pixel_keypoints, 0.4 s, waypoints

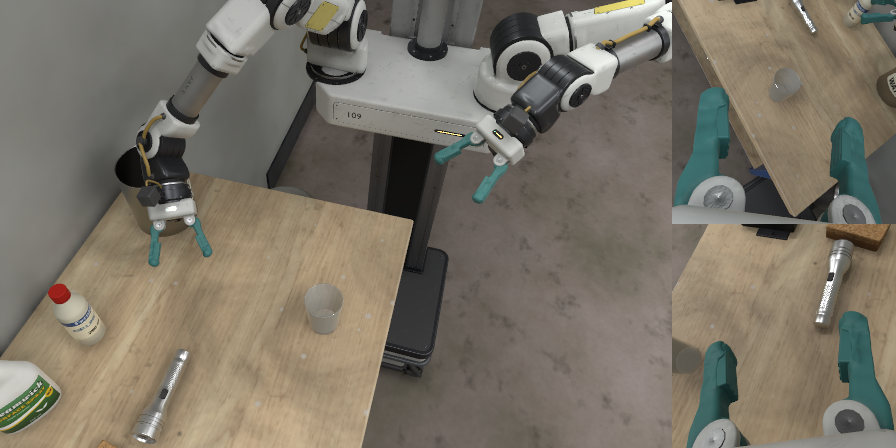R -263 52 859, 18 98 -1, -97 17 -18, 72. L 188 -72 768, -72 67 18, -56 -71 41, 72. Camera 919, 1 -62 -78

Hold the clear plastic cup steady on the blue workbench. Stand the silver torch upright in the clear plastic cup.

R331489490365590489310599498 L635413553558455546591518545
